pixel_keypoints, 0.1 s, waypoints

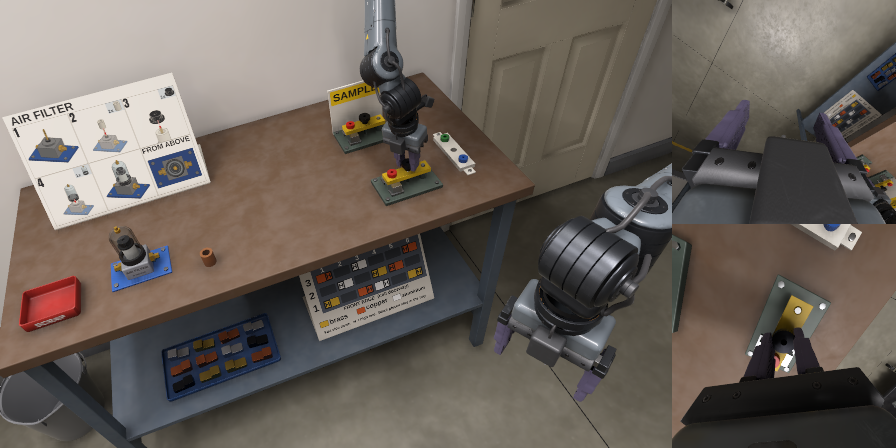R 179 -155 1225, 19 56 81, 83 35 -44, 29. L 261 177 623, 10 68 73, -77 -41 49, 94. Base. Camera 882, -10 -68 -73

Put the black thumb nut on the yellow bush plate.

R561352508568403498571411504 L726630499662672499749746499 B500501501
